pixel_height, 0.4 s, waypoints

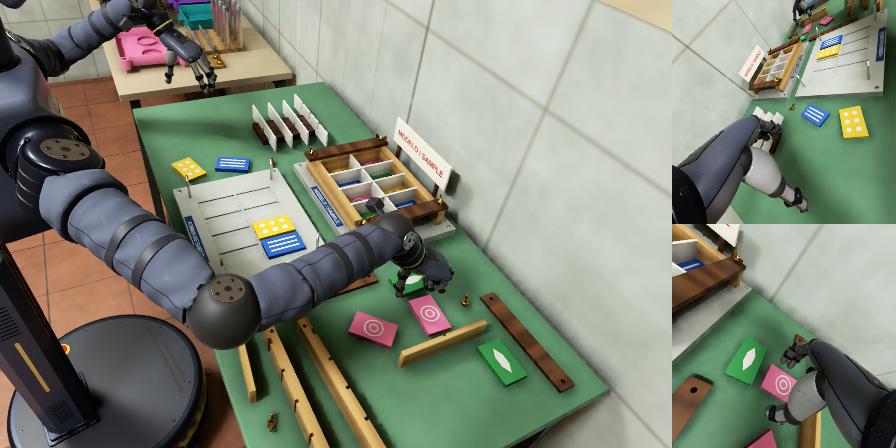R 230 730 611, -1 100 0, 93 1 38, 66, tips 15 6 125, 24 87 125, 6 87 125, -10 40 66, -22 39 60. L -344 627 1180, 1 100 0, -95 0 32, 96, tips 15 12 123, 21 -106 124, 4 -106 125, -13 -107 122, -28 -104 102. Base. Camera 801, 6 68 73, 100 -9 0

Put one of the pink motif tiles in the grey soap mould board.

R432303045499501499501t500500500i500501500m500501500r500500500l501500499 L187083173500499501500 B500500500
